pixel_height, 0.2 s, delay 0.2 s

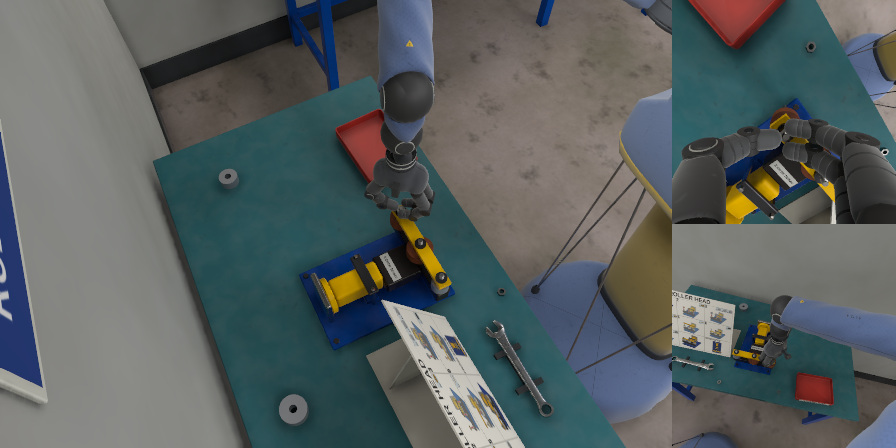R 53 1063 658, 0 100 0, 96 0 -29, 2, tips 0 -15 159, 15 10 160, -15 9 160. Base. Camera 1182, -7 86 51, 100 8 0

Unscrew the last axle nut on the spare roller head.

R399208119500411500498t500508496i500494497m500494497 B500500500
